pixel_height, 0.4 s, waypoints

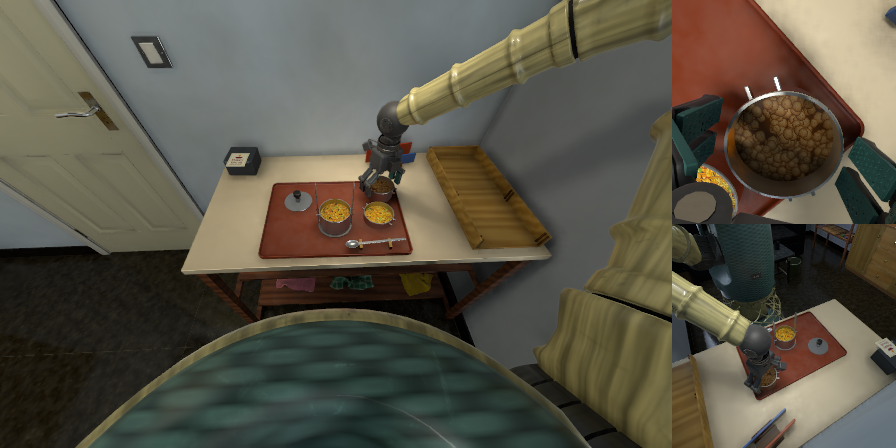R 149 517 579, 0 100 0, 86 0 51, 111. Base. Camera 559, 0 78 63, 100 0 0

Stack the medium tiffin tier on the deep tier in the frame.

R379185042500500499468 B500500500
